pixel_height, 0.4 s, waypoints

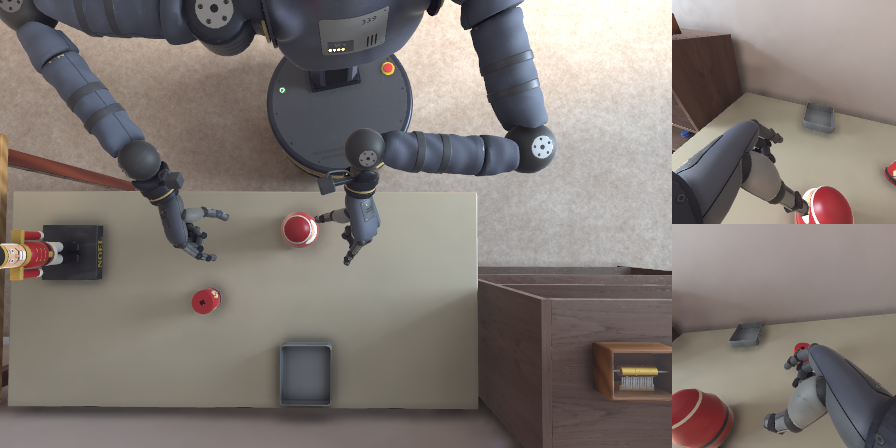R -259 955 3, 65 73 -19, -28 0 -96, 50, tips 15 3 125, 15 91 126, 6 44 74, -10 40 66, -21 39 60. L -8 931 -5, -53 77 -35, -56 0 83, 64, tips 15 8 124, 15 -97 126, 6 -43 74, -10 -41 64, -22 -39 58. Base. Camera 1088, -1 100 3, 100 1 0

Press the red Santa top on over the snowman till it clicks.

R216236134500500500499t500500500i500500500m500500499r500500500l500500500 L345246153500493500501t500500500i500496499m500500501r500501501l500500502 B500500500
